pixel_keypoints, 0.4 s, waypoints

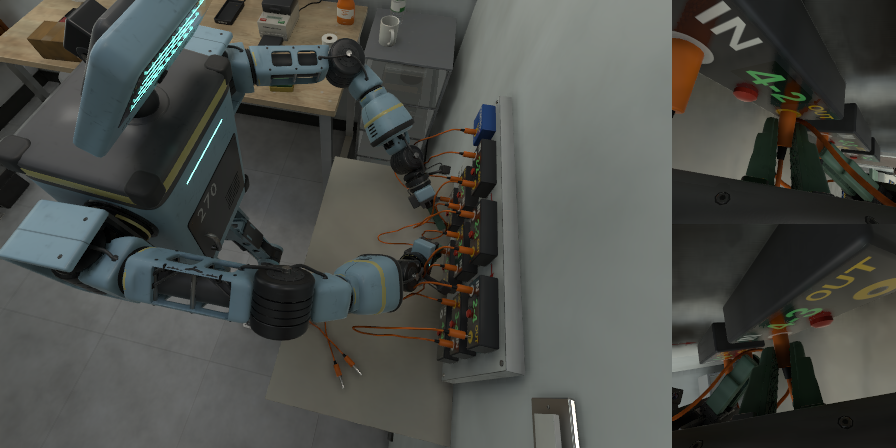R 277 75 877, 65 -20 73, -15 92 38, 13. L 299 2 923, 49 87 10, -15 20 -97, 13. Base. Camera 896, 0 -47 -88

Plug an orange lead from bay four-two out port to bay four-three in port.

R580559501603530497599551502 L583446501604502493603498506 B501500499
